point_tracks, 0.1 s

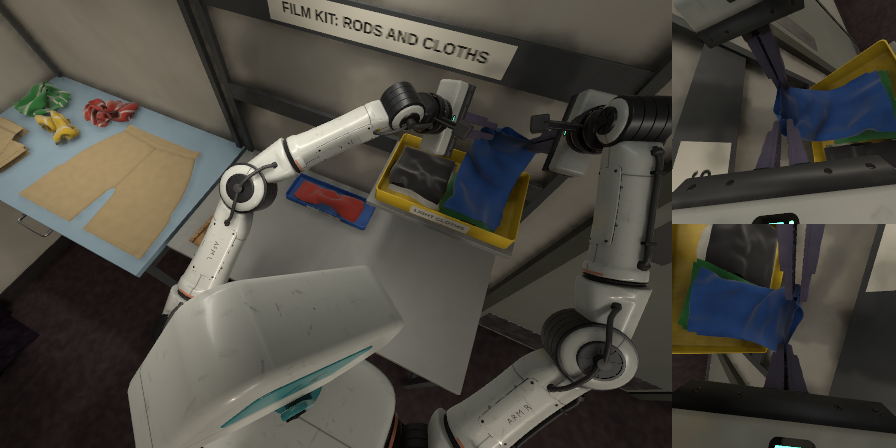R 421 -165 639, 16 -13 98, 28 -95 -17, 3. L 325 -201 652, 83 -2 56, -22 90 37, 11. Base. Camera 973, -1 -49 -87
0: (569.3, 136.5, 0.521)
1: (533.2, 150.1, 0.641)
2: (537.5, 139.4, 0.637)
10: (451.9, 120.0, 0.585)
11: (483.5, 136.7, 0.657)
12: (489.4, 122.0, 0.646)
base: (0.000, 0.000, 0.000)

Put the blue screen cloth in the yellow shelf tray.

0: (567.4, 136.8, 0.527)
1: (532.5, 150.1, 0.646)
2: (536.2, 140.8, 0.643)
10: (451.5, 120.4, 0.591)
11: (483.4, 135.9, 0.662)
12: (488.3, 123.8, 0.653)
